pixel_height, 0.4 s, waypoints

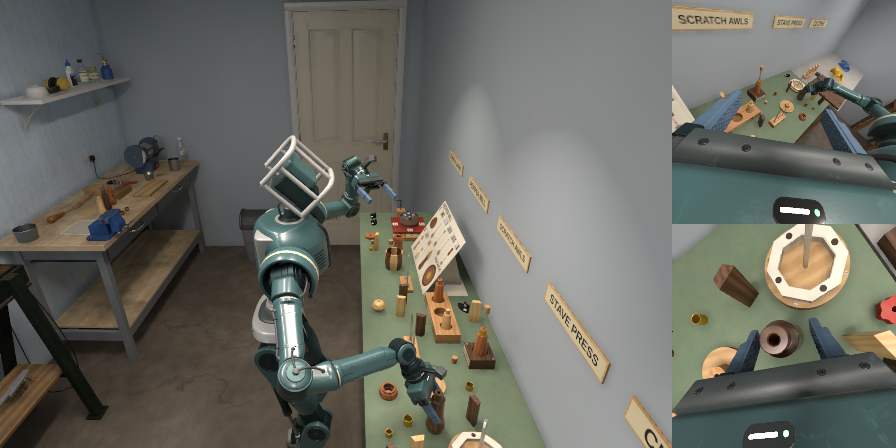R 267 987 804, 51 84 -20, -38 1 -92, 67. L 154 594 1401, 50 35 -79, -82 -12 -57, 110. Base. Camera 1076, -1 45 89, 100 2 0

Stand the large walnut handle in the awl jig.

R437407089500500500455 L380197482
